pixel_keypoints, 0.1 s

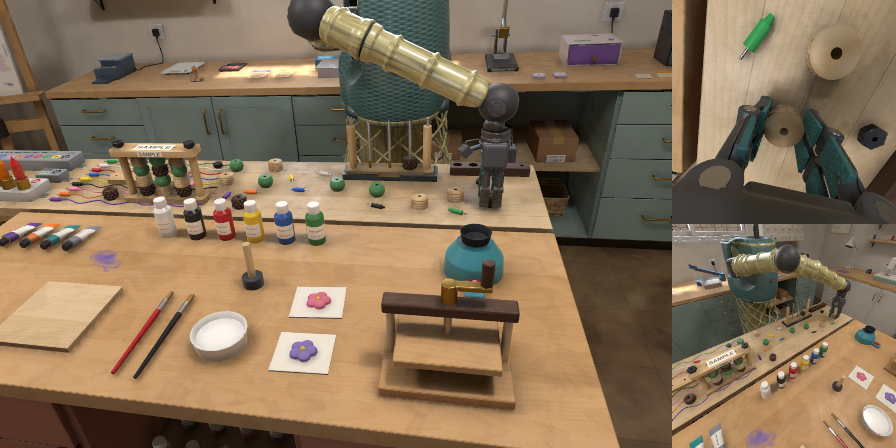R 377 -70 1237, 7 86 51, 19 -51 84, 39. Base. Camera 1467, -7 -86 -51

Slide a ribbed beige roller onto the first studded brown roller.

R656386498652456511652451486 B500500500
